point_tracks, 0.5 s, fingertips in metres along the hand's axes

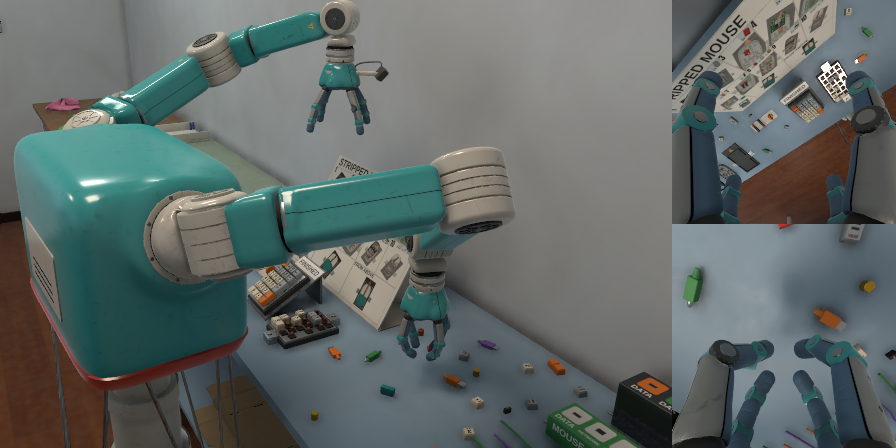R 156 223 1137, 0 93 37, 48 32 -82, 29, tips 0 -21 123, 21 0 123, 0 21 123, -21 0 123. L 7 -215 1351, -1 93 37, 57 30 -76, 126, tips 0 73 123, 73 0 123, 0 -73 123, -73 0 123. Base. Camera 702, 1 -93 -37
0: (425.5, 287.5, 1.093)
1: (414.0, 340.7, 1.157)
2: (430.2, 354.0, 1.117)
3 thumb: (0.000, -0.021, 0.123)
4 index: (0.021, 0.000, 0.123)
5 middle: (0.000, 0.021, 0.123)
6 ring: (-0.021, 0.000, 0.123)
10: (338.9, 64.6, 1.307)
11: (359.1, 128.7, 1.295)
12: (319.3, 116.1, 1.407)
13 thumb: (0.000, 0.073, 0.123)
14 index: (0.073, 0.000, 0.123)
15 middle: (0.000, -0.073, 0.123)
16 ring: (-0.073, 0.000, 0.123)
base: (0.000, 0.000, 0.000)

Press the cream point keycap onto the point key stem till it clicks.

0: (482.2, 305.2, 1.034)
1: (467.0, 360.7, 1.097)
2: (485.8, 375.4, 1.057)
4 index: (0.021, 0.000, 0.124)
5 middle: (0.000, 0.021, 0.124)
6 ring: (-0.022, 0.000, 0.123)
10: (338.9, 64.8, 1.307)
11: (359.0, 128.9, 1.296)
12: (319.2, 116.3, 1.407)
